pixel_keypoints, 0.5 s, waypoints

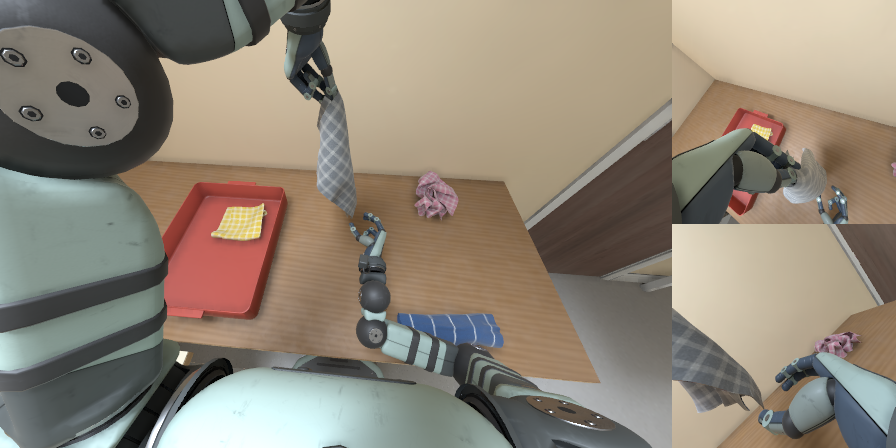R 64 -6 608, -57 -66 49, 82 -47 33, 36, tips 13 15 104, 20 64 105, 5 63 105, -8 34 56. L -9 -219 388, 54 51 67, 72 13 -68, 0, tips 13 -35 105, 20 -40 105, 6 -40 107, -9 -36 47. Base. Head 5 55. Camera 638, 0 -57 -82

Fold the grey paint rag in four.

R547535515508496512526481515t500500500i500500500m500500501r500500501 L446194500t502477490i496511495m498512493r500500500 B500500500
